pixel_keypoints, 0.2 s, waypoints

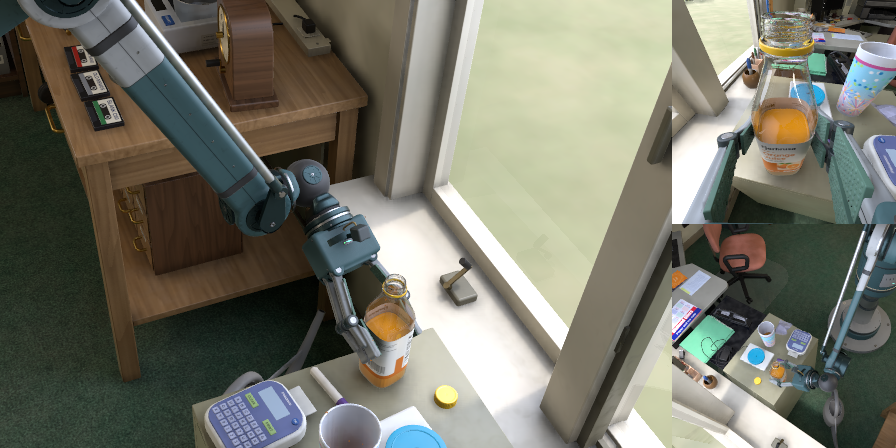R 90 191 1462, 47 87 -16, -81 36 -46, 85. Camera 1233, 6 -73 -68

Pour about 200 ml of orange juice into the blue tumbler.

R518574500578644502523688498
